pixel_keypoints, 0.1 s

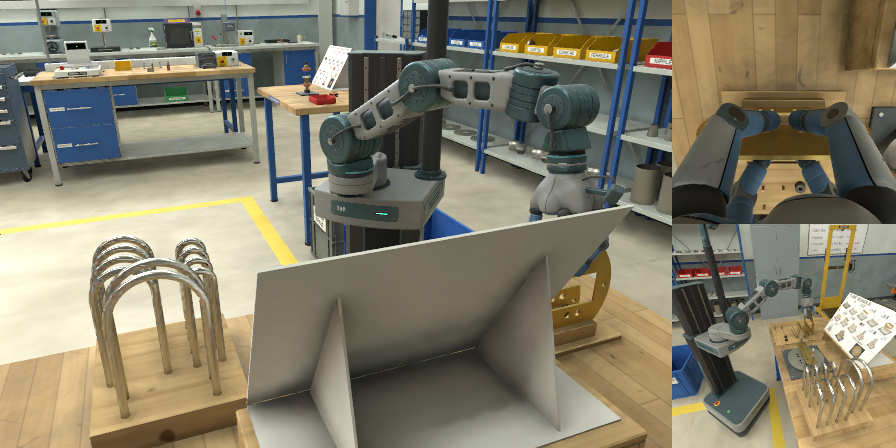R 385 70 907, 7 97 22, -90 -2 42, 20, tips 0 -19 157, 20 0 157, 0 21 157, -20 0 157. Base. Camera 561, -2 -93 -37

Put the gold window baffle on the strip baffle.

R726460502736565504716563500t500505500i495500500m500495500r505500500 B500500500
